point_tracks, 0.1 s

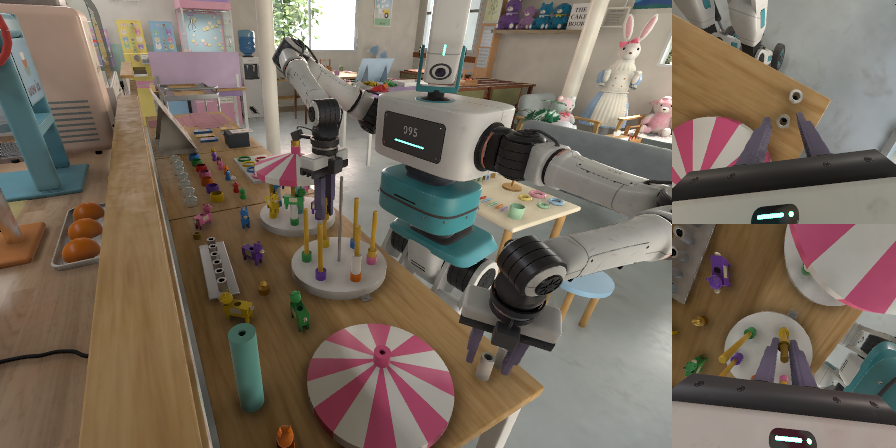R -30 -32 924, -2 87 49, 65 -36 67, 20. L 272 242 615, 9 73 68, 91 22 -36, 47. Base. Camera 549, 2 -88 -48
0: (323.9, 168.7, 0.866)
1: (318.6, 213.8, 0.911)
2: (328.7, 208.7, 0.938)
10: (503.5, 322.8, 0.534)
11: (507.9, 365.9, 0.603)
12: (467.6, 352.1, 0.628)
base: (0.000, 0.000, 0.000)

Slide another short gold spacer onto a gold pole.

0: (323.8, 180.0, 0.881)
1: (321.1, 222.5, 0.932)
2: (326.0, 219.8, 0.946)
10: (502.3, 326.3, 0.538)
11: (506.8, 368.8, 0.607)
12: (466.8, 355.0, 0.631)
